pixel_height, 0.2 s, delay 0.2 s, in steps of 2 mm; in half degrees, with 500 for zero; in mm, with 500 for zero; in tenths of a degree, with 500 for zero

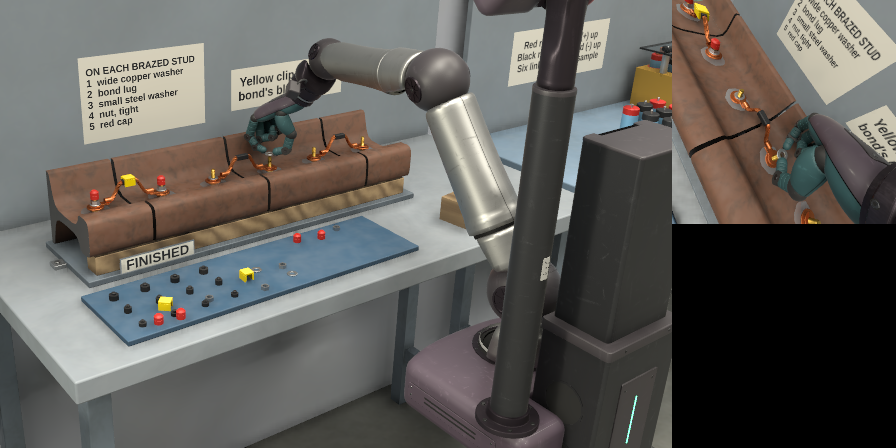R -106 618 1683, 0 100 0, -93 0 38, 6, tips 18 32 107, 18 60 108, 6 45 65, -10 42 57, -22 41 52. Base. Camera 1539, 2 41 91, 100 -4 0

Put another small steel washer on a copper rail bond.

R269165450500500500494t500503498i501496498m500500500r500500500l500500500 B500500500
